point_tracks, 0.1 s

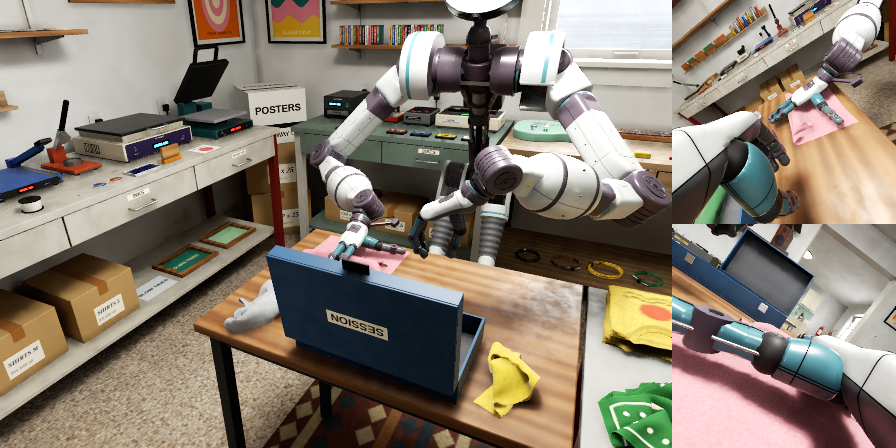R 33 157 1337, -18 98 3, -42 -5 -90, 119, tips 154 2 40, 37 179 117, 6 186 129. L 251 63 1125, 3 91 42, 95 10 -28, 40, tips 22 -28 153, 30 -88 155, 6 -89 155. Base. Camera 1456, -2 -91 -42
0: (353.5, 236.4, 1.334)
1: (355.2, 275.3, 1.400)
2: (336.1, 277.8, 1.274)
3: (0.154, 0.002, 0.040)
4: (0.037, 0.179, 0.117)
5: (0.006, 0.186, 0.129)
10: (439.9, 203.7, 1.074)
11: (449.0, 250.0, 1.116)
12: (424.3, 247.1, 1.133)
13: (0.022, -0.028, 0.153)
14: (0.030, -0.088, 0.155)
15: (0.006, -0.089, 0.155)
base: (0.000, 0.000, 0.000)

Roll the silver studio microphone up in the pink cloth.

0: (353.5, 236.5, 1.334)
1: (355.2, 275.4, 1.400)
2: (336.1, 277.9, 1.274)
3: (0.154, 0.001, 0.038)
4: (0.037, 0.177, 0.121)
5: (0.006, 0.187, 0.129)
10: (439.9, 203.8, 1.074)
11: (449.0, 250.0, 1.116)
12: (424.3, 247.2, 1.133)
13: (0.022, -0.027, 0.153)
